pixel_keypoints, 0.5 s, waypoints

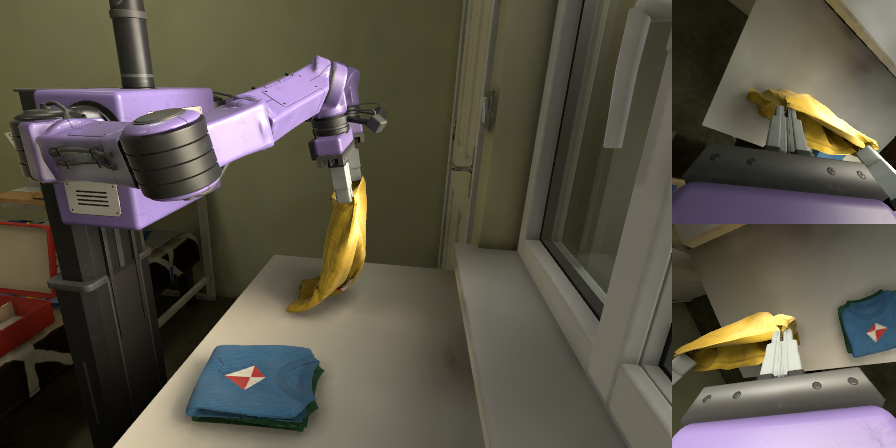R 16 -56 799, 18 90 39, -25 43 -87, 3. L 43 -113 965, 15 97 20, 18 18 -97, 3. Base. Camera 1258, 1 -94 -33

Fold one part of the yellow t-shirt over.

R447281472467377468467380473 L471282483483361478485361485 B500500500
